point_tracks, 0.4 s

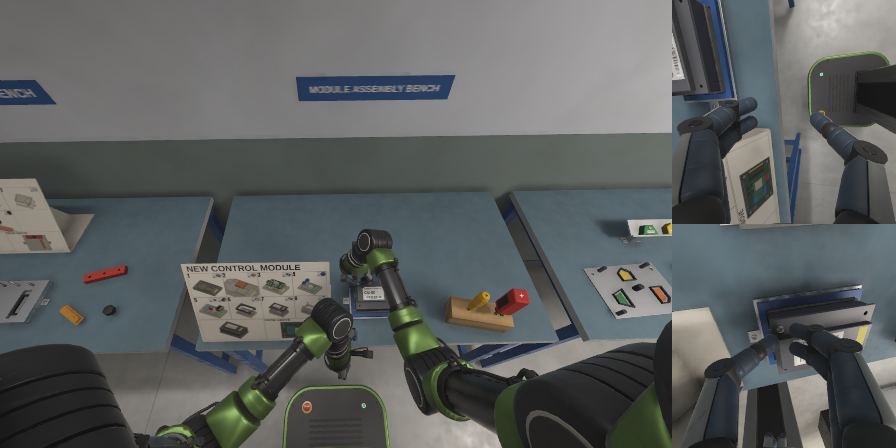R 76 197 936, 18 62 77, 98 -12 -13, 11, tips 0 -15 145, 12 14 147, -12 12 146. L 37 367 794, 25 39 88, -14 92 -37, 58, tips 0 38 145, 12 -37 147, -12 -37 146. Base. Camera 968, 0 -58 -82
0: (352.8, 263.3, 0.844)
1: (352.9, 281.5, 0.939)
2: (362.0, 280.6, 0.934)
3: (0.000, -0.015, 0.145)
4: (0.012, 0.014, 0.147)
5: (-0.012, 0.012, 0.146)
10: (337.8, 351.3, 0.688)
11: (346.2, 365.5, 0.780)
12: (349.7, 336.0, 0.809)
13: (0.000, 0.038, 0.145)
14: (0.012, -0.037, 0.147)
15: (-0.012, -0.037, 0.146)
base: (0.000, 0.000, 0.000)

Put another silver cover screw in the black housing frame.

0: (358.8, 255.9, 0.846)
1: (358.2, 274.8, 0.940)
2: (367.6, 273.9, 0.936)
3: (0.000, -0.016, 0.145)
5: (-0.012, 0.014, 0.147)
10: (337.8, 351.2, 0.688)
11: (346.2, 365.5, 0.780)
12: (349.7, 335.9, 0.809)
14: (0.012, -0.038, 0.147)
15: (-0.012, -0.038, 0.146)
